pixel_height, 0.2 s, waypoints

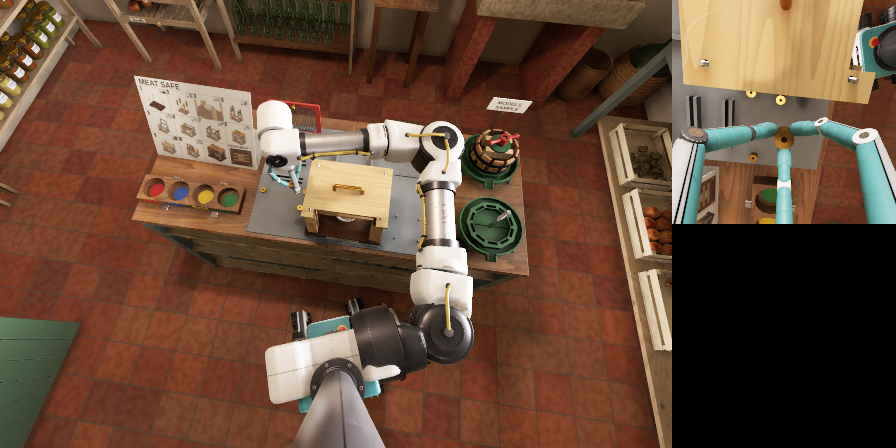R -139 853 459, 0 100 0, -53 0 -85, 16, tips 0 -15 198, 12 7 199, -13 8 199. Base. Camera 1075, 0 93 36, 100 0 0

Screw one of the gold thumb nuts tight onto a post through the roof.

R301173235500430500485t500508498i489493495m512493495 B500500500
